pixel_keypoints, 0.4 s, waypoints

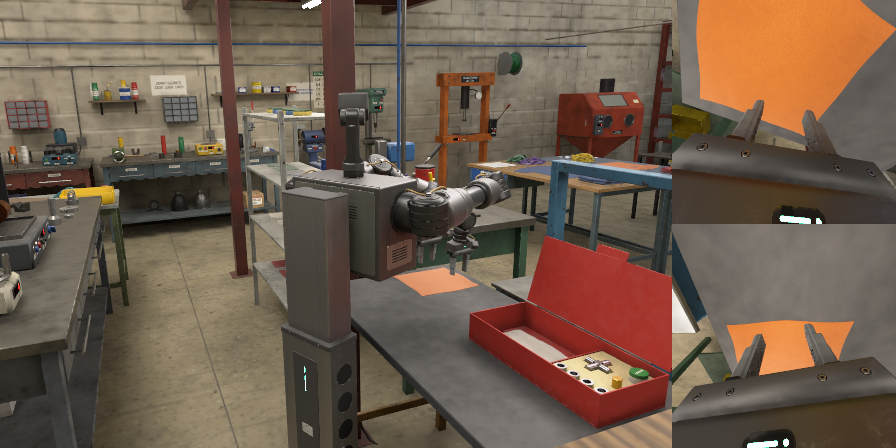R 473 178 2021, -1 95 30, -84 16 -53, 55. L 374 143 2167, -2 95 31, -83 16 -53, 55. Base. Camera 773, -3 -97 -25

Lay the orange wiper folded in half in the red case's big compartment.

R611539524617578522602582529 L588522530578563535593558528 B500500500
